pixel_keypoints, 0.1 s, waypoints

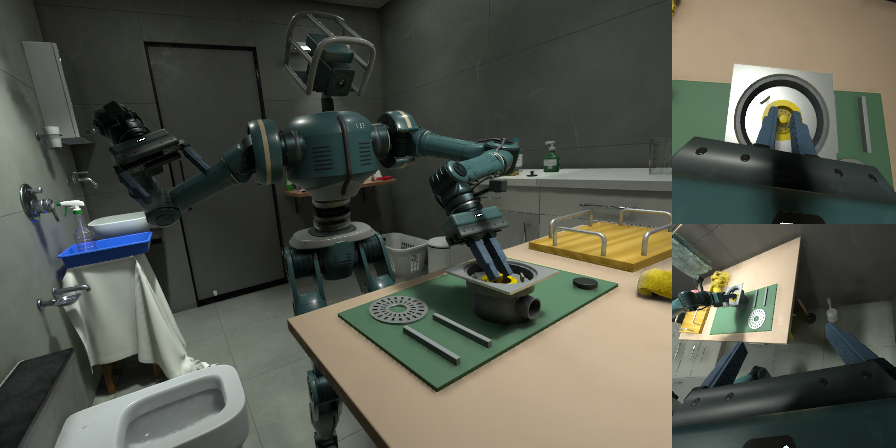R -297 -79 608, 73 62 -27, -64 50 -59, 110. L 295 87 591, 29 86 -41, -94 17 -31, 19. Base. Camera 322, -10 -97 -20

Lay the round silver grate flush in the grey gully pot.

L622465495644550495660543495 B500500500
